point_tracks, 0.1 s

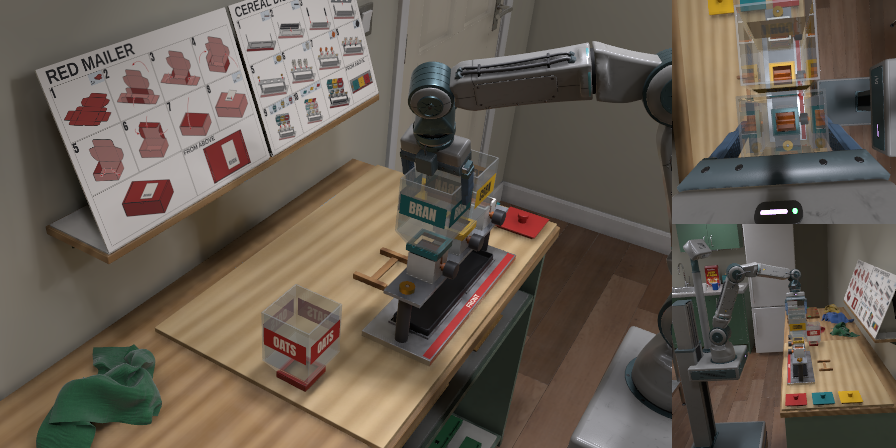R 183 -65 1312, 15 64 75, 84 32 -44, 100. Base. Camera 967, 4 -84 -54
0: (434.0, 137.8, 1.222)
1: (407.6, 176.8, 1.338)
2: (467.9, 196.9, 1.286)
base: (0.000, 0.000, 0.000)

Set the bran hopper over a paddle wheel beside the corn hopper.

0: (433.1, 142.7, 1.227)
1: (408.5, 181.7, 1.342)
2: (465.5, 200.8, 1.292)
base: (0.000, 0.000, -0.001)
